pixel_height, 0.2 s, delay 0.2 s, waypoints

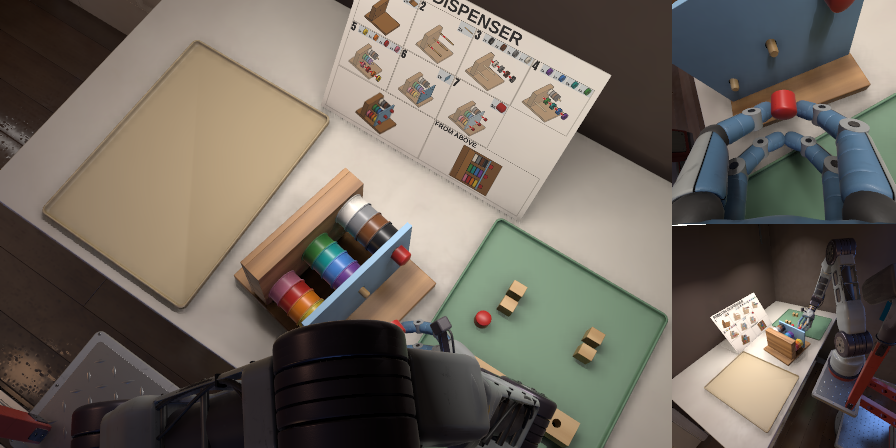R 88 1044 221, -49 71 50, 85 24 48, 20, tips 18 -17 146, 18 18 146, -18 7 144, -18 -6 144. Base. Camera 1124, -1 93 37, 100 1 0

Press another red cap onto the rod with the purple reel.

R400334084514487494486t500507498i500488496m500497499r500503499 B500500500
